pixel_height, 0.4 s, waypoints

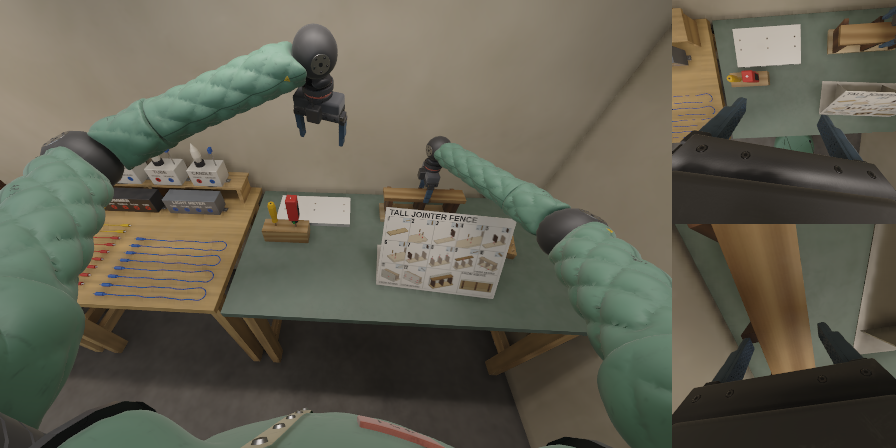R 375 705 822, 0 100 -1, -6 -1 -100, 90. L -38 338 625, 1 97 26, 94 7 -32, 100. Base. Camera 860, 0 74 67, 100 0 0

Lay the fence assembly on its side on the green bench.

R423194144500500500500 L321135522 B500500500
